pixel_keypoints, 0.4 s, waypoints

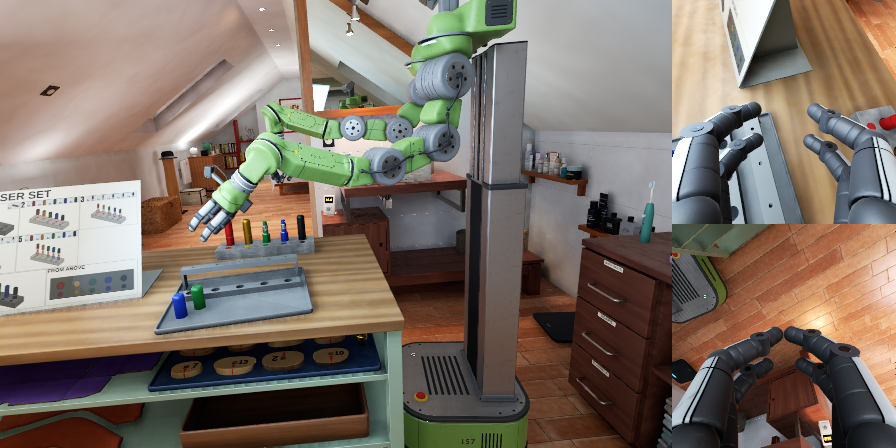R -217 -183 1516, 8 93 35, -91 -8 41, 0, tips 18 -8 146, 18 8 147, -18 20 147, -18 -20 147. L -324 11 939, -66 68 31, 16 -27 95, 45, tips 18 30 147, 18 -30 147, -18 -30 147, -18 30 147. Base. Camera 369, -7 -96 -25

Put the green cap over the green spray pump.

R441387500t500500500i500500500m500500501r500500500 L393475406363527392354541383t500501500i500499500m500500500r500500500 B500500500
